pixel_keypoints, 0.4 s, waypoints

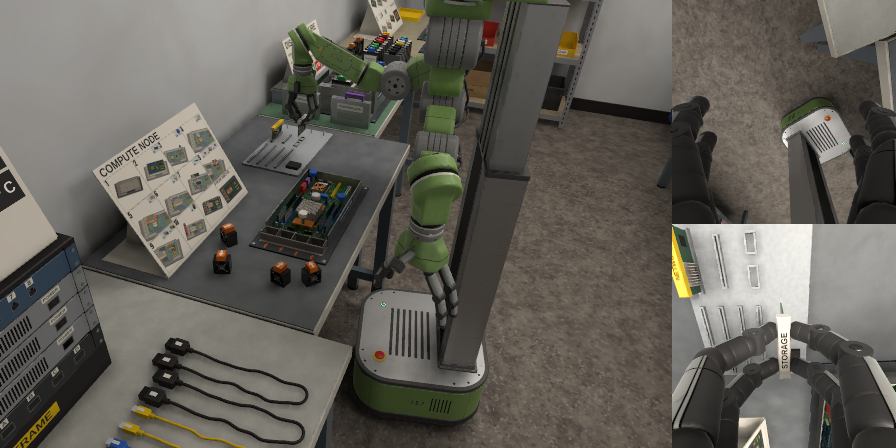R -109 -346 1729, -4 81 58, 94 23 -26, 6, tips 19 -11 146, 18 11 147, -18 11 146, -18 -11 146. L 148 136 1002, -4 81 58, -73 -42 53, 126, tips 18 74 147, 18 -74 147, -18 -74 147, -18 74 147. Base. Camera 863, 4 -81 -58

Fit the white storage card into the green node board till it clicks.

R488313436485368437490370438t500515493i500479489m500481491r500518491 L586531500547578500609635500
